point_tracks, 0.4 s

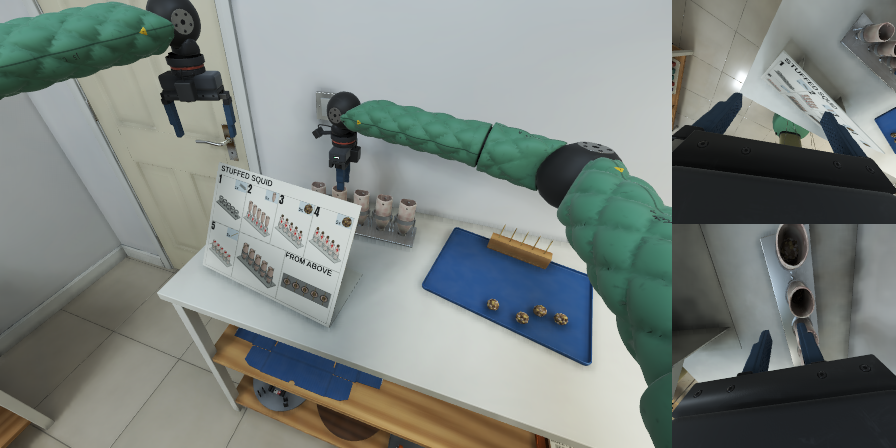R 21 -124 872, 1 77 64, 34 -60 72, 36. L -296 -212 671, 0 77 63, 100 0 0, 110. Base. Camera 637, 0 -77 -63
0: (342.7, 142.8, 0.795)
1: (339.1, 185.9, 0.852)
2: (345.2, 176.3, 0.892)
10: (188.5, 72.1, 0.595)
11: (233.5, 130.1, 0.671)
12: (176.4, 130.0, 0.671)
base: (0.000, 0.000, 0.000)

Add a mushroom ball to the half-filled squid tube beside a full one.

0: (373.9, 154.4, 0.747)
1: (367.8, 199.7, 0.802)
2: (373.2, 188.5, 0.844)
10: (187.8, 72.5, 0.595)
11: (232.9, 130.4, 0.672)
12: (175.8, 130.2, 0.671)
base: (0.000, 0.000, -0.001)
